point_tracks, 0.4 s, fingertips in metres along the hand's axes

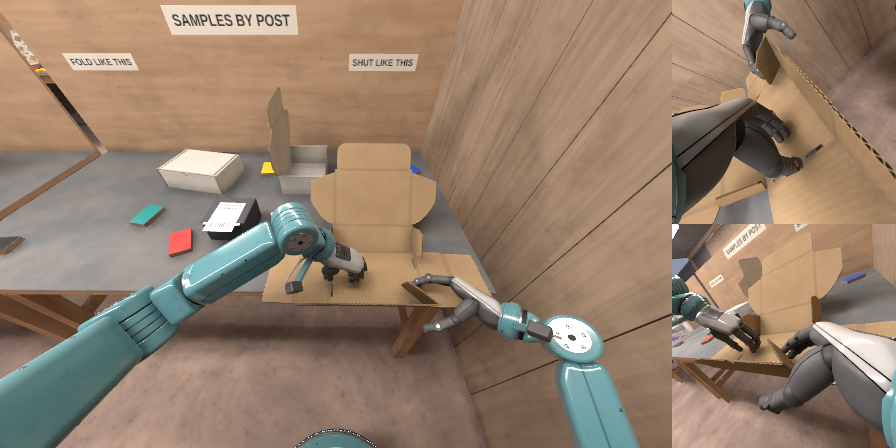R 181 172 474, -90 36 26, -8 -70 71, 75, tips 15 2 124, 21 92 125, 4 92 125. L 13 128 541, -12 55 83, -99 0 -14, 37, tips 15 -21 125, 21 -73 125, 4 -73 125. Base. Head 0 45. Camera 1274, 0 -71 -71
0: (481.0, 288.1, 0.443)
1: (429.0, 327.5, 0.440)
2: (413.2, 284.0, 0.507)
3 thumb: (0.015, 0.002, 0.124)
4 index: (0.021, 0.092, 0.125)
5 middle: (0.004, 0.092, 0.125)
10: (348.4, 254.3, 0.442)
11: (328.5, 276.3, 0.537)
12: (351.7, 275.6, 0.545)
13 thumb: (0.015, -0.021, 0.125)
14 index: (0.021, -0.073, 0.125)
15 middle: (0.004, -0.073, 0.125)
base: (0.000, 0.000, 0.000)
head: (-0.002, 0.784)

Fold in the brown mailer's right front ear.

0: (476.4, 305.7, 0.423)
1: (419.6, 344.0, 0.424)
2: (406.9, 296.7, 0.491)
4 index: (0.021, 0.092, 0.126)
5 middle: (0.004, 0.091, 0.126)
10: (349.0, 257.8, 0.451)
11: (325.9, 279.0, 0.545)
12: (353.1, 278.4, 0.555)
13 thumb: (0.015, -0.020, 0.125)
14 index: (0.024, -0.095, 0.126)
